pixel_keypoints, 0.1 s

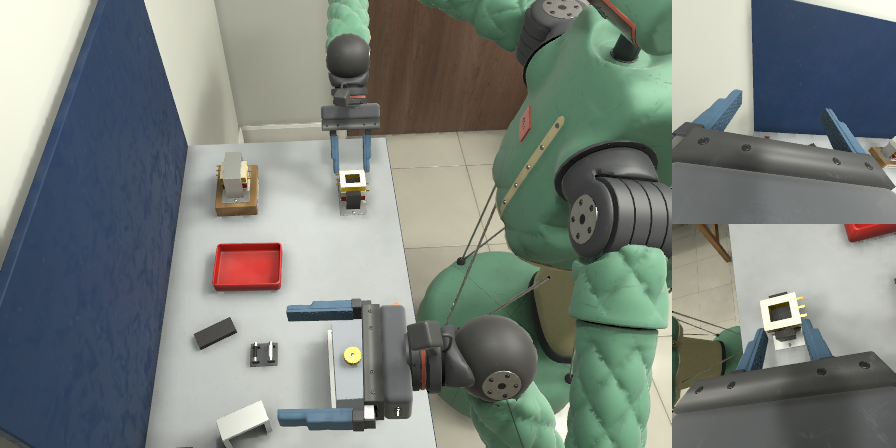R 31 -114 1077, 4 98 21, -100 5 -4, 48. L -44 147 578, -100 4 6, 1 -75 67, 110. Camera 852, 0 -60 -80

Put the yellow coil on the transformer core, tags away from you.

R512324504528415504500416504 L570701500461626500454793500
